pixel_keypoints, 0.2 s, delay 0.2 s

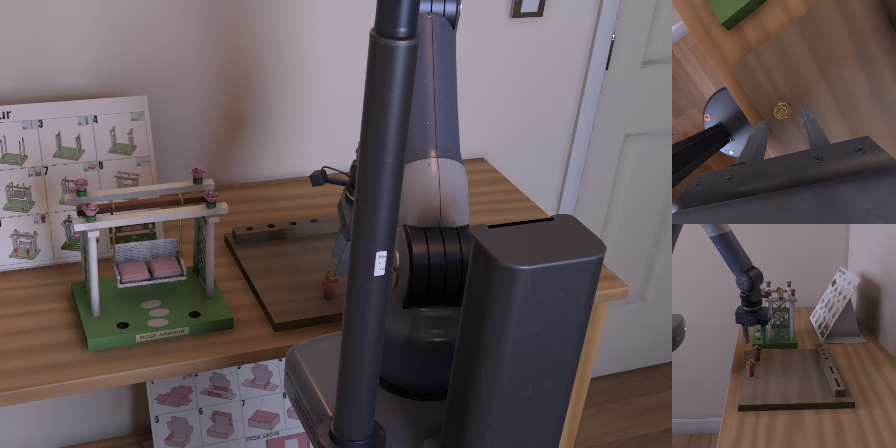R 7 65 1775, -31 84 44, -11 -49 86, 47. Base. Camera 1021, 8 -87 -49

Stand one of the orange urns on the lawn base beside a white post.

R517498511498597511493566511 B500500500
